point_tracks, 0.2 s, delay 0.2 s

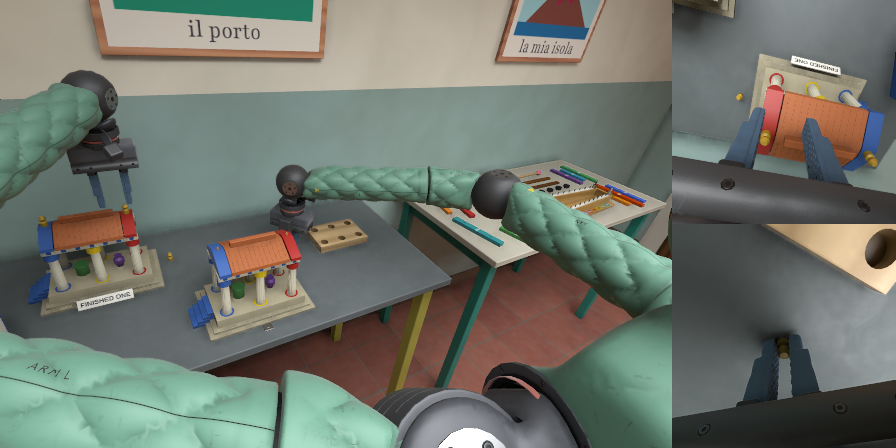R -131 66 1071, -10 84 53, 93 27 -26, 12. L -460 -52 774, -9 84 53, -87 19 -46, 38. Camera 651, 9 -84 -53
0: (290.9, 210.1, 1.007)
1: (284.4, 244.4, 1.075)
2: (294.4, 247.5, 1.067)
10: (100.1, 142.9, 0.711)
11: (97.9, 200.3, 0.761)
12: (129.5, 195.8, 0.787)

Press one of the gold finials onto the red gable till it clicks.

0: (291.4, 199.0, 0.985)
1: (286.7, 235.3, 1.051)
2: (293.1, 237.3, 1.046)
10: (100.0, 142.9, 0.711)
11: (97.8, 200.3, 0.761)
12: (129.4, 195.9, 0.787)
